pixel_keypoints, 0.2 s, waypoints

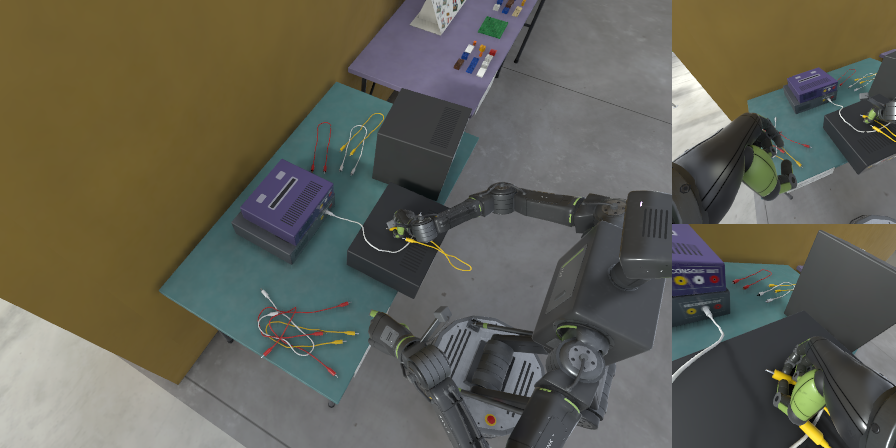R 212 22 1468, -27 49 83, 2 -86 51, 0, tips 18 35 105, 19 56 107, 6 43 71, -10 40 63, -21 39 57. L 136 241 983, 22 15 96, 86 44 -26, 10, tips 17 -29 107, 17 -65 108, 6 -43 75, -10 -41 66, -22 -39 59. Base. Camera 1391, 0 -51 -86

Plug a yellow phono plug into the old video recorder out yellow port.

R570482500t502517491i503484491m500500497r500500497l501501498 L550653500559650501550642499t500500500i500500500m500500500r500500500l500500500 B500500500
